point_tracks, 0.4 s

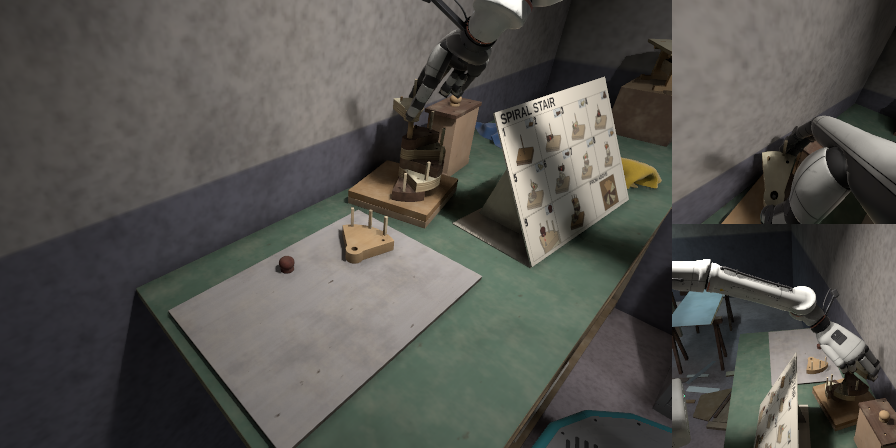R 180 -270 875, -43 66 61, 29 -54 79, 93, tips 21 10 177, 34 124 178, 9 124 178, -15 61 80, -31 60 72. Base. Camera 1349, -1 -83 -56
0: (447.8, 52.2, 0.802)
1: (411.9, 110.1, 0.830)
2: (418.4, 95.0, 0.920)
3: (0.021, 0.010, 0.177)
4: (0.034, 0.124, 0.178)
5: (0.009, 0.124, 0.178)
6: (-0.015, 0.061, 0.080)
7: (-0.031, 0.060, 0.072)
base: (0.000, 0.000, 0.000)

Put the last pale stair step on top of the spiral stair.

0: (448.1, 53.5, 0.802)
1: (412.5, 110.0, 0.837)
2: (418.2, 96.9, 0.914)
3: (0.022, 0.040, 0.174)
4: (0.032, 0.108, 0.177)
5: (0.009, 0.108, 0.176)
6: (-0.015, 0.060, 0.080)
7: (-0.031, 0.059, 0.072)
